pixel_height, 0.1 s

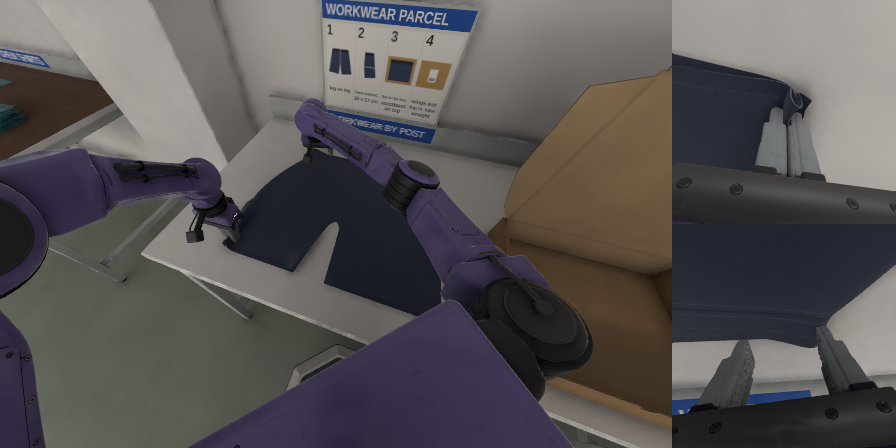R -53 505 692, 6 86 50, -99 0 12, 62. L -287 527 339, 0 100 1, -96 -1 29, 5. Base. Head -26 54. Camera 542, 0 81 58, 100 0 0

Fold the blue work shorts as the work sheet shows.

R320149036 L234236012499500500501 B500500500
